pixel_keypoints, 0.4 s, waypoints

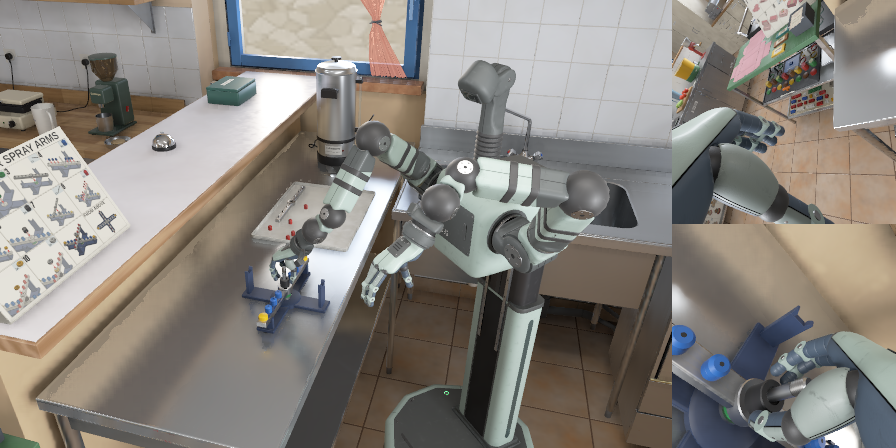R -149 155 1613, 0 87 49, -89 -22 39, 35, tips 13 16 105, 20 63 106, 5 63 106, -9 34 55. L 102 129 1105, 0 87 49, 90 -21 38, 81, tips 13 10 103, 18 -89 104, 3 -89 105, -11 -90 102. Base. Camera 1005, 0 -87 -49

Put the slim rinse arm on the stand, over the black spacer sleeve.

R451498523462556521444547523t500498500i500502500m500502500r500500499 L553518500572587500528606500 B500500500
